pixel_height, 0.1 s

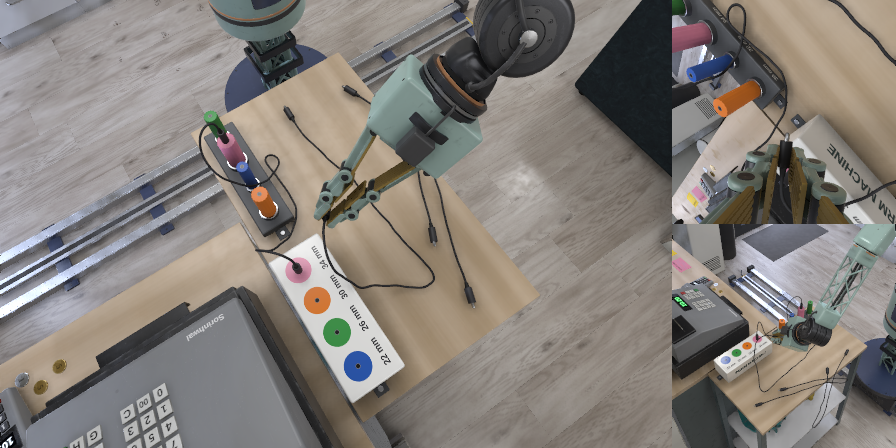R -31 559 219, -61 73 -31, 78 48 -40, 12. Camera 705, -4 94 33, 100 4 0

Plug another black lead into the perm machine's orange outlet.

R336226145472510511488
